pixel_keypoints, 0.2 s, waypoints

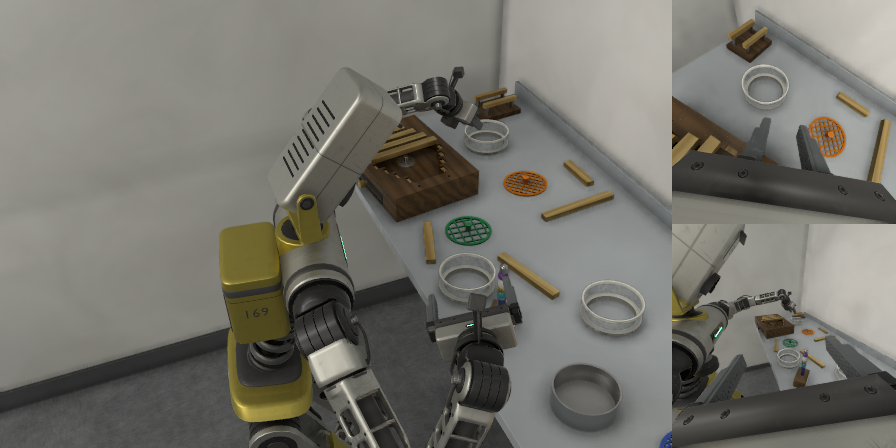R 213 113 1190, 7 -51 86, 94 -26 -23, 110. L 355 -266 1957, 55 24 80, 70 39 -60, 37. Base. Camera 1174, -8 -79 -61

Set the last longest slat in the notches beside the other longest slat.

R639676500 L614322500642352500625342500 B500500495
